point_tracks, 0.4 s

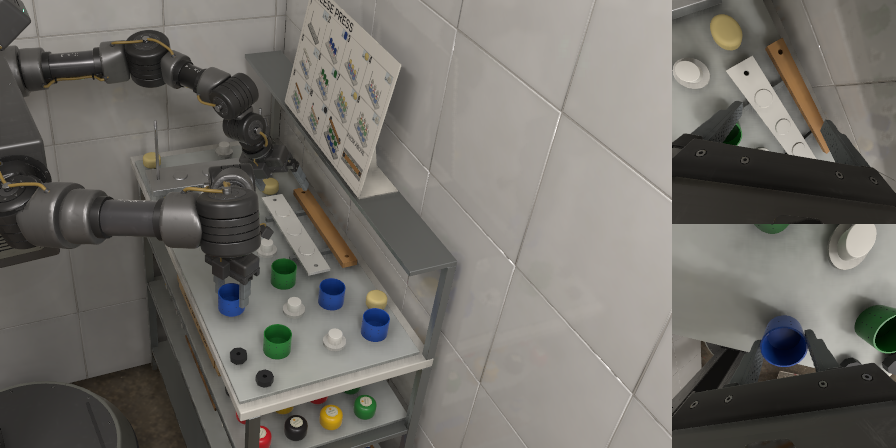R -222 150 1687, -9 79 61, 81 41 -42, 57. L -129 -94 1905, 36 59 73, 90 1 -44, 110. Base. Camera 1219, 9 -79 -60
0: (231.3, 249.9, 1.614)
1: (217.4, 285.2, 1.703)
2: (244.6, 301.5, 1.671)
10: (260.2, 151.3, 1.818)
11: (305.2, 183.5, 1.876)
12: (258.4, 184.3, 1.934)
base: (0.000, 0.000, 0.000)

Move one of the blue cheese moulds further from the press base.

0: (226.9, 256.8, 1.597)
1: (213.5, 292.6, 1.685)
2: (239.4, 308.4, 1.654)
10: (260.2, 151.2, 1.819)
11: (305.2, 183.4, 1.877)
12: (258.3, 184.2, 1.935)
